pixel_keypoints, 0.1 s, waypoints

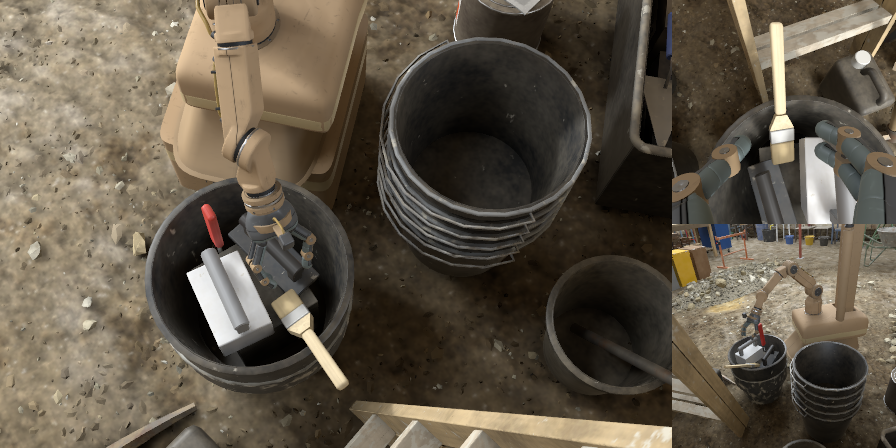R -76 72 1361, 22 80 55, -89 40 -23, 48, tips 0 -33 122, 10 30 123, -10 30 123. Camera 1817, -1 -37 -93

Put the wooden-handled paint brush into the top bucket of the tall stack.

R451504516488586515443613512t500495500i500505500m500505500
